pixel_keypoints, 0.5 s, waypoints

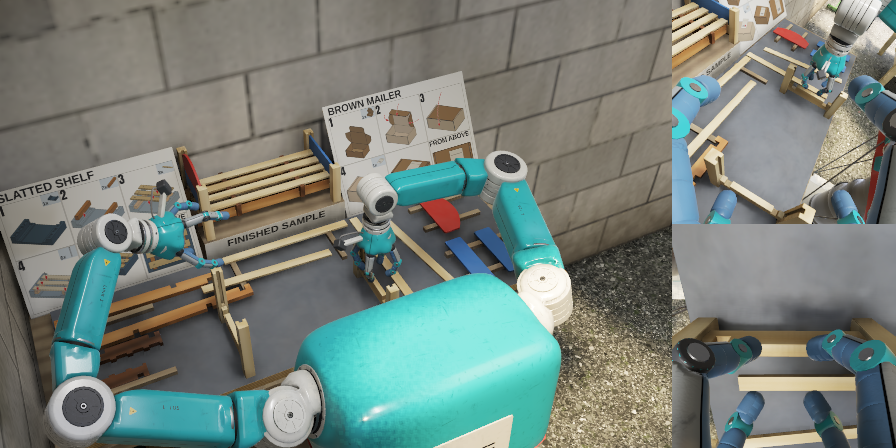R 89 100 1666, 2 76 65, 35 -62 70, 45, tips 0 -29 123, 29 0 123, 0 30 123, -29 0 123. L -245 19 1391, 65 -2 76, 63 -55 -55, 110, tips 0 62 123, 61 0 123, 0 -61 123, -61 0 123. Base. Camera 1293, -2 -75 -66

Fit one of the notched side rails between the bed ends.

R539496494534569495543544492t500499500i500500500m500500500r500500500 L316517500389484499351542501t500500500i500500500m500500500r500500500 B500500500
